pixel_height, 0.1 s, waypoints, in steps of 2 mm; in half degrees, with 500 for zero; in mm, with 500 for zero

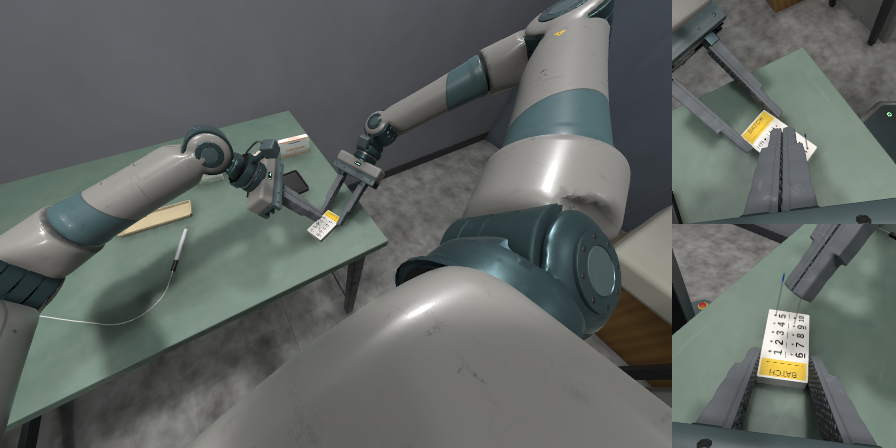R -9 492 378, -49 63 -61, -78 0 63, 49. L -51 435 338, 64 77 6, 10 -1 -99, 1. Camera 1312, 0 82 58, 100 0 0

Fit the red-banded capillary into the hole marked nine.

R332215410501500499490 L314214437500500501499
